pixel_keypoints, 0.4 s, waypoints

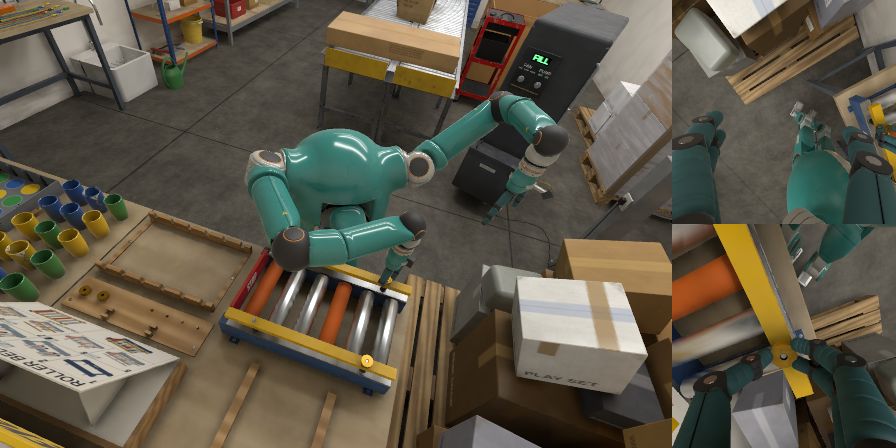R 154 162 950, -13 67 73, 59 -53 60, 18, tips 0 -20 144, 12 15 146, -12 15 146. L 478 -40 924, -13 67 73, -77 40 -50, 126, tips 0 75 145, 12 -74 147, -12 -74 147. Base. Camera 930, 12 -67 -73

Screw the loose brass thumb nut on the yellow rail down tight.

R561543499548582504553576493t500528486i500477489m500477489 L685430500 B500500500
